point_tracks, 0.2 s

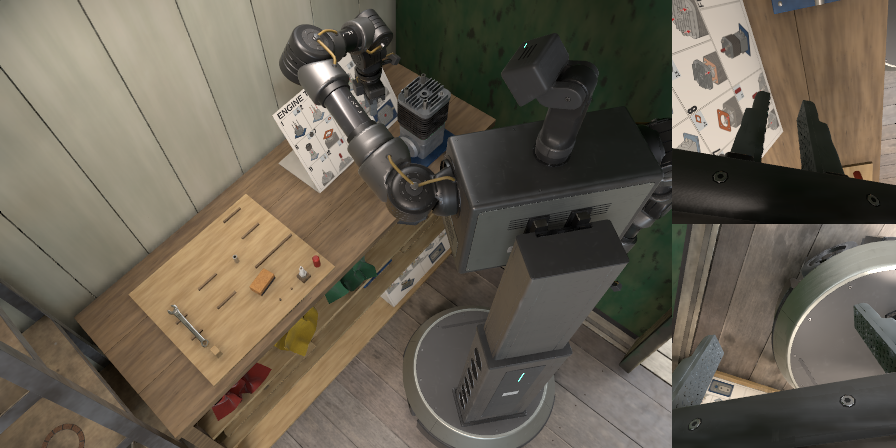R 798 239 1876, 9 52 85, -11 86 -51, 110. L 100 -335 1623, 9 51 85, 35 79 -51, 25. Base. Camera 2332, -9 -52 -85
0: (586.0, 279.6, 1.773)
1: (573.7, 277.5, 1.908)
2: (577.8, 313.6, 1.843)
10: (368.3, 75.4, 1.520)
11: (372.9, 111.5, 1.611)
12: (367.0, 100.9, 1.634)
base: (0.000, 0.000, 0.000)

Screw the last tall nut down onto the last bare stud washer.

0: (586.1, 279.7, 1.773)
1: (573.8, 277.5, 1.908)
2: (577.9, 313.6, 1.843)
10: (351.1, 91.5, 1.527)
11: (357.9, 126.0, 1.619)
12: (349.6, 116.3, 1.640)
